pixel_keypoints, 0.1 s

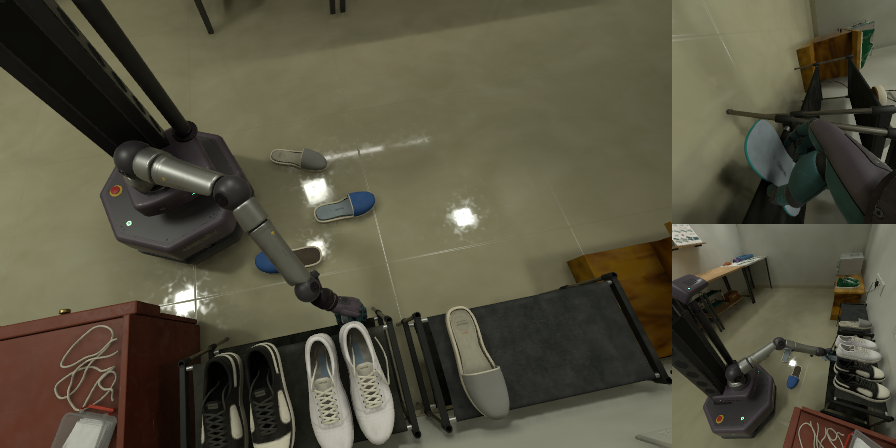R 58 328 1082, 17 82 54, 97 -24 6, 42, tips 13 8 124, 14 86 125, 6 43 71, -10 40 63, -21 39 57. Base. Camera 1308, -3 -36 -93

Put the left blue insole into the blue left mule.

R511606500505647500527638501t501492500i501511500m500500502r500500501l500500501 B500500500
